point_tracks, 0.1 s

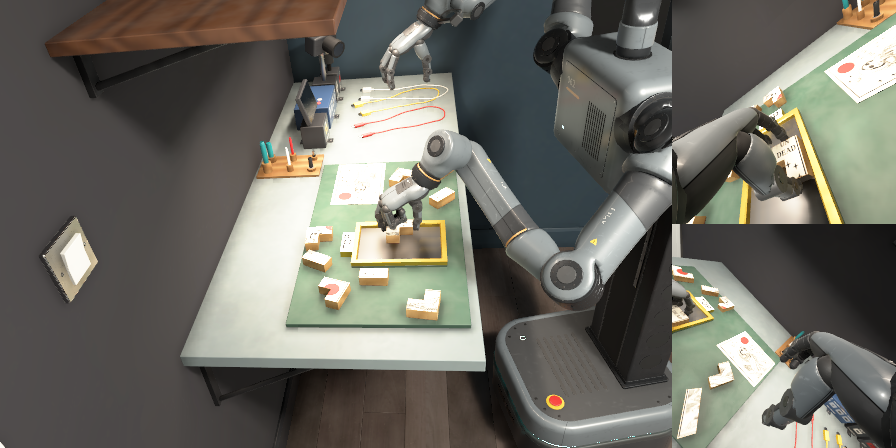R 180 -358 1401, 13 79 59, -99 17 -2, 73, tips 17 2 124, 28 91 125, 6 92 125, -17 92 121. L 141 5 1274, 11 79 60, 99 -12 -2, 36, tips 16 -10 123, 26 -79 125, 6 -45 64, -14 -42 57. Camera 827, -12 -79 -60
0: (405.1, 30.1, 1.330)
1: (426.0, 75.3, 1.402)
2: (389.2, 81.5, 1.400)
3: (0.017, 0.002, 0.124)
4: (0.028, 0.091, 0.125)
5: (0.006, 0.092, 0.125)
6: (-0.017, 0.092, 0.121)
10: (395.2, 180.8, 1.202)
11: (410.1, 223.9, 1.274)
12: (385.5, 226.9, 1.275)
13: (0.016, -0.010, 0.123)
14: (0.026, -0.079, 0.125)
15: (0.006, -0.045, 0.064)
16: (-0.014, -0.042, 0.057)

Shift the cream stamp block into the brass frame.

0: (405.1, 30.1, 1.329)
1: (426.0, 75.3, 1.402)
2: (389.2, 81.5, 1.400)
6: (-0.017, 0.091, 0.121)
10: (395.2, 181.0, 1.202)
11: (406.7, 224.4, 1.274)
12: (388.8, 226.7, 1.275)
13: (0.017, -0.016, 0.123)
14: (0.026, -0.072, 0.124)
16: (-0.013, -0.042, 0.057)
